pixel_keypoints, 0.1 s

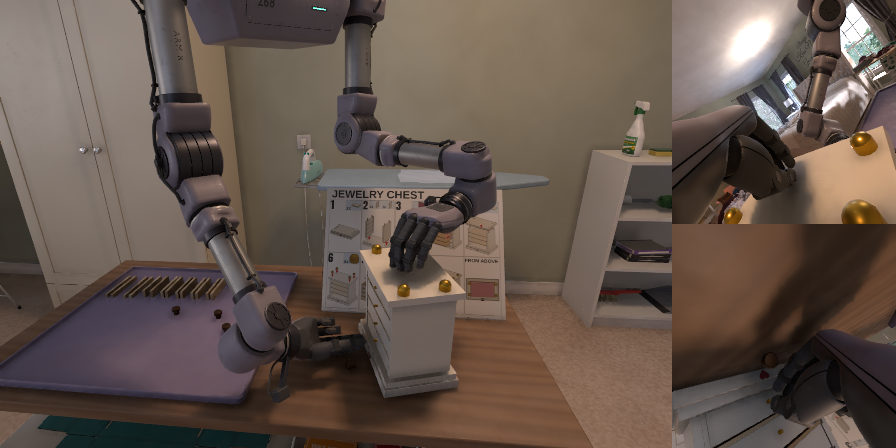R 41 226 720, 99 -7 14, -11 34 93, 4, tips 15 38 124, 21 56 125, 5 56 125, -11 40 66, -27 38 59. L 115 69 672, -43 90 -6, 64 36 68, 0, tips 16 -41 123, 21 -56 125, 5 -56 125, -12 -56 122, -30 -58 110. Base. Camera 1329, -2 -94 -35

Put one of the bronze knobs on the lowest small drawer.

R458685500521673504519674497t500502499i500498499m500499499r500500500l500500500 L590473505570568523555556489t493533503i500500500m500500500r500500500l500500500 B500500500
